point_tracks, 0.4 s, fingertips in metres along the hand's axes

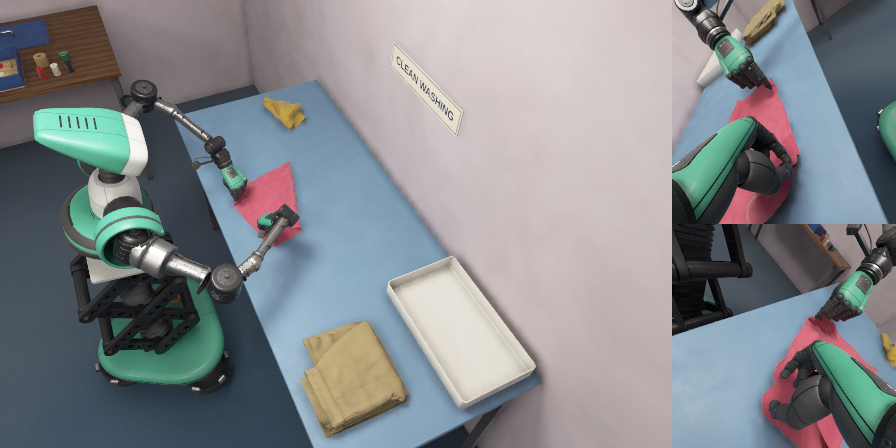R -249 49 1887, -1 64 77, -72 -54 44, 20, tips 15 23 124, 15 72 126, 6 44 74, -10 40 66, -22 39 60. L -395 -102 1998, -2 63 78, -67 -58 45, 0, tips 13 -41 122, 17 -54 124, 6 -45 63, -10 -43 56, -22 -41 51. Base. Camera 2320, 2 -63 -77
0: (264.5, 215.0, 1.794)
1: (271.1, 239.1, 1.878)
2: (264.0, 233.2, 1.895)
3 thumb: (0.015, 0.023, 0.124)
4 index: (0.015, 0.072, 0.126)
5 middle: (0.006, 0.044, 0.074)
6 ring: (-0.010, 0.040, 0.066)
7 little: (-0.022, 0.039, 0.060)
10: (229.9, 175.3, 1.905)
11: (232.5, 195.4, 2.003)
12: (235.5, 198.3, 1.994)
13 thumb: (0.013, -0.041, 0.122)
14 index: (0.017, -0.054, 0.124)
15 middle: (0.006, -0.045, 0.063)
16 ring: (-0.010, -0.043, 0.056)
17 little: (-0.022, -0.041, 0.051)
base: (0.000, 0.000, 0.000)

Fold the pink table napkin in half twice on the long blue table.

0: (264.5, 216.6, 1.799)
1: (271.1, 240.6, 1.883)
2: (264.0, 234.7, 1.900)
3 thumb: (0.015, 0.024, 0.124)
5 middle: (0.006, 0.043, 0.074)
6 ring: (-0.010, 0.040, 0.065)
7 little: (-0.021, 0.039, 0.059)
10: (230.9, 176.7, 1.903)
11: (233.5, 196.8, 2.000)
12: (236.5, 199.6, 1.991)
13 thumb: (0.019, -0.069, 0.108)
14 index: (0.023, -0.027, 0.108)
16 ring: (-0.010, -0.042, 0.056)
17 little: (-0.021, -0.041, 0.051)
